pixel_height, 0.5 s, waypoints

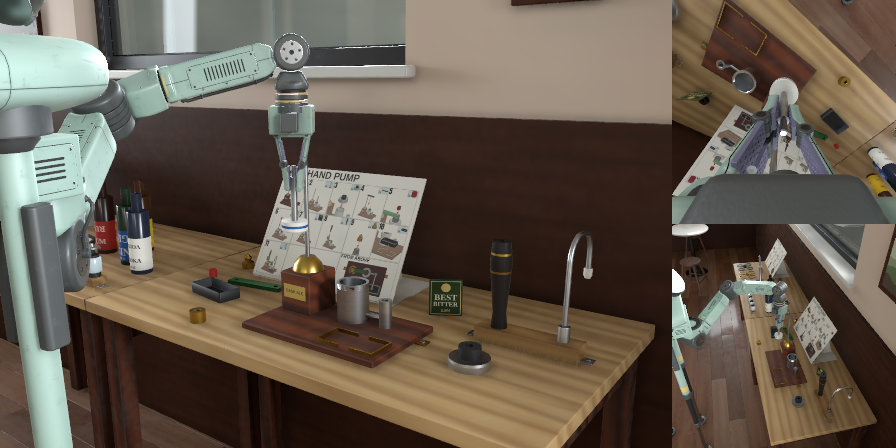R -87 220 1326, -1 100 -1, -100 0 7, 11. Base. Camera 522, 0 23 97, 100 2 0

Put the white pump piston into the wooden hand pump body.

R352224212501452499489
